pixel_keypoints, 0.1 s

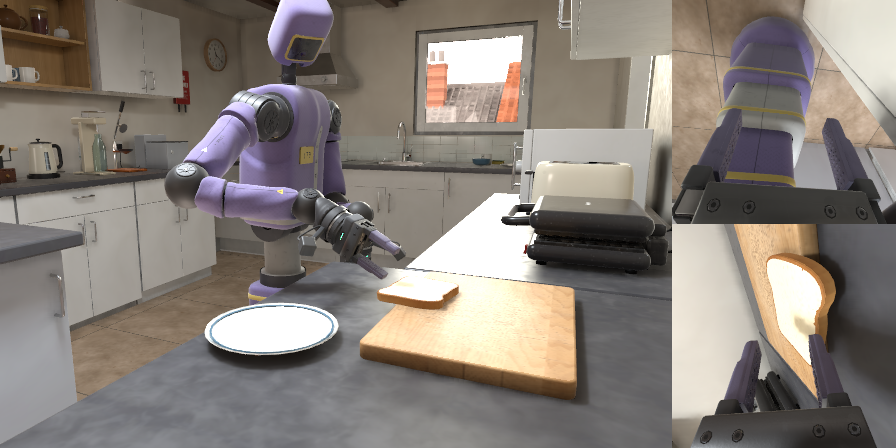R 82 61 827, 74 52 -43, -36 84 42, 40. L 52 155 1173, 0 98 19, -42 17 -89, 68. Camera 708, 0 -98 -18

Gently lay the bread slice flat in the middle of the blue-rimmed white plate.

R495507504554540504541583503 L521522500514604500528588500
